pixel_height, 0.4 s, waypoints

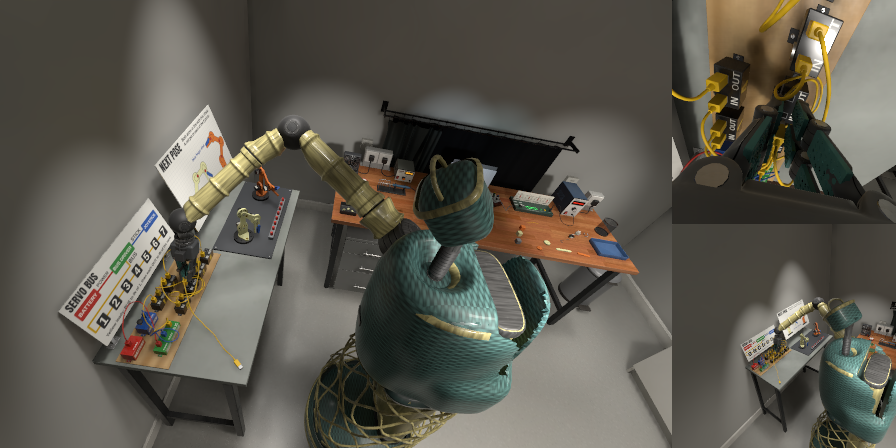R -403 1054 717, -2 97 -25, 100 -1 -8, 13. Base. Camera 1140, 10 70 71, 99 -15 0

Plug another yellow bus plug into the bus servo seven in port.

R188274075499500500487 B500500500
